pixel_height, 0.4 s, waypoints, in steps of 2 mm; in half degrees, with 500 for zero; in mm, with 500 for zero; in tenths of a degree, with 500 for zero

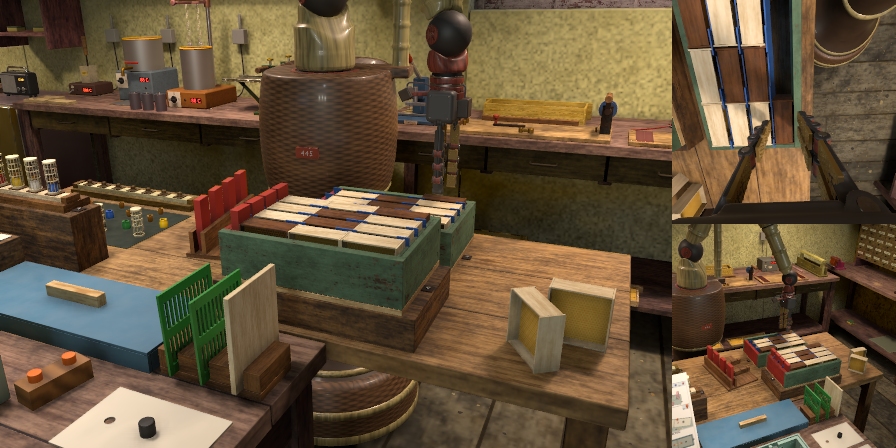R 204 341 1159, -1 100 -1, 42 1 91, 43. Base. Camera 1211, -1 35 94, 100 2 0

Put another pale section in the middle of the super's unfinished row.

R441174440500500500500
